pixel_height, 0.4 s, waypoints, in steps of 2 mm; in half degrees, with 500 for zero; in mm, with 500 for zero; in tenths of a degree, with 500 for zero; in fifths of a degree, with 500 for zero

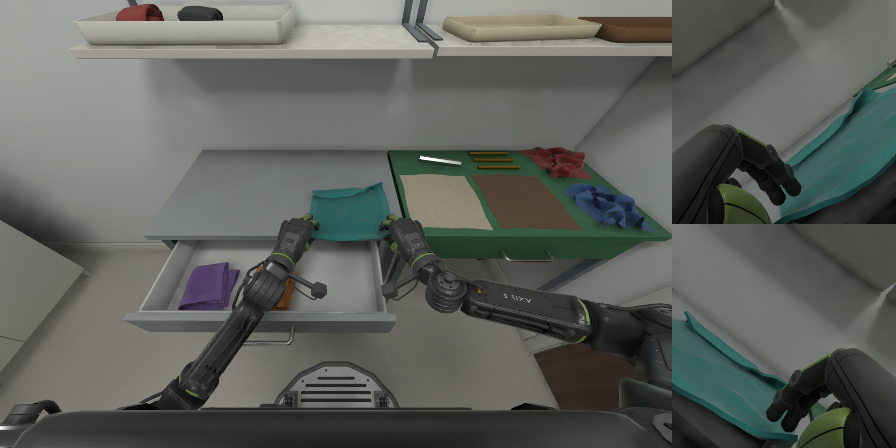R 137 485 376, -19 74 65, -20 -68 71, 14, tips 15 32 124, 24 61 126, 6 61 125, -10 40 66, -21 39 60. L -66 489 379, 18 74 65, -21 68 -70, 17, tips 15 -31 124, 24 -62 125, 6 -63 125, -10 -40 66, -21 -39 60. Base. Head 0 50. Camera 1280, 0 76 64, 100 0 0

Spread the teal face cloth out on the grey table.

R386232399500500500486t500507500i500492500m500492500r500500500l500500500 L311233396499500500487t500494500i500508500m500507500r500500499l500500499
